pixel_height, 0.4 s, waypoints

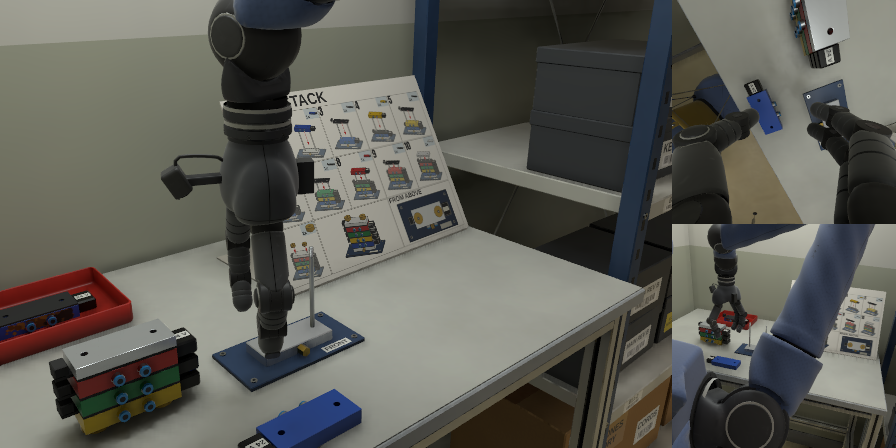R -72 303 547, -2 100 1, -26 -1 97, 66, tips 0 -45 176, 15 44 178, -15 44 178. Base. Camera 427, 0 36 93, 100 0 0

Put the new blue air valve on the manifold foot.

R304369072499453498501t500500500i500500500m500499500 B500500500
